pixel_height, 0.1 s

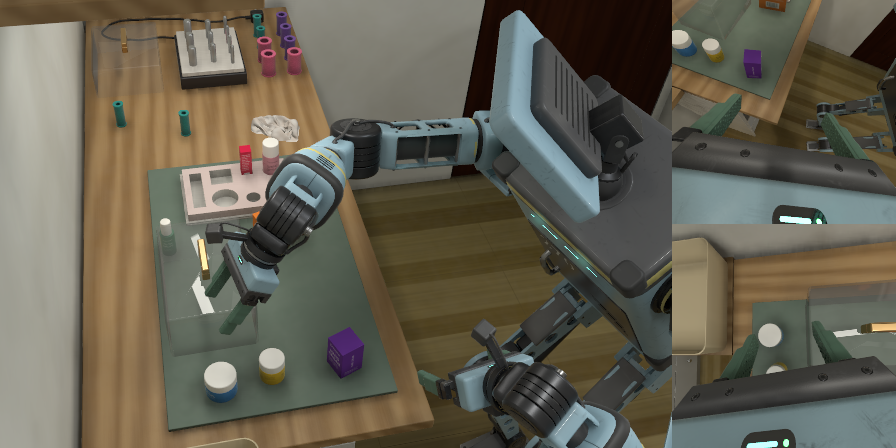R -147 985 806, -51 83 -22, -39 0 92, 74. L 229 949 677, -30 66 69, 92 2 38, 110. Base. Camera 1155, 3 70 72, 100 -4 0

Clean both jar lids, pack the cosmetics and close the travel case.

R219339140500498501500
